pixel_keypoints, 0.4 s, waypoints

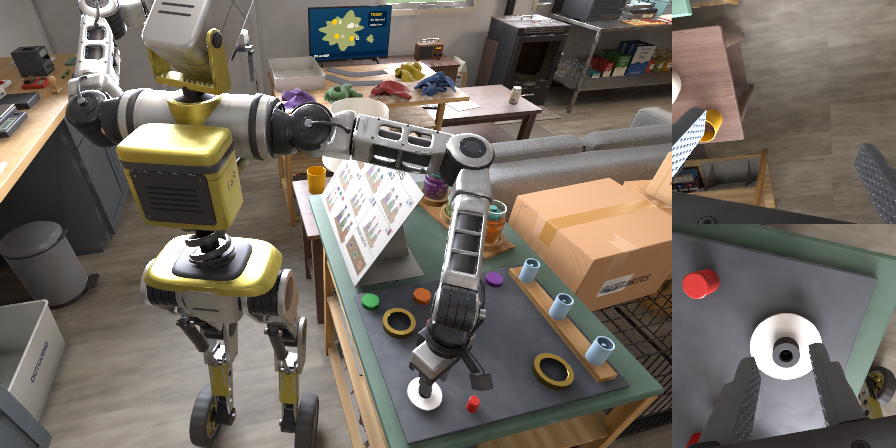R 180 291 725, -1 78 62, -78 38 -49, 37. L -305 -437 1154, -1 78 62, -99 -7 8, 110. Base. Camera 1530, 1 -78 -62

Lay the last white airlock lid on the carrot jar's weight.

R599690549 B500500500
